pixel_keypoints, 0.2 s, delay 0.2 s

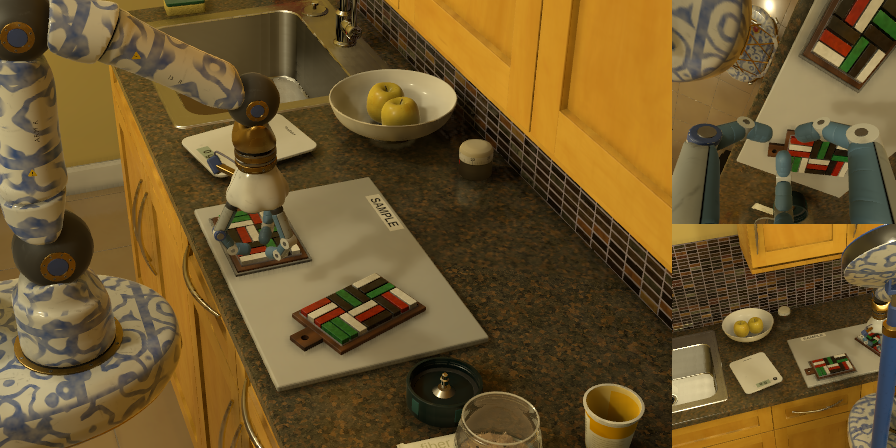R -112 40 1672, 1 84 55, 95 -17 25, 28, tips 0 -22 132, 19 11 133, -19 11 132. Base. Camera 1056, -1 -84 -54

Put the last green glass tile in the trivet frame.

R422437500411544500439536499t500500500i500500500m500500500 B500500500
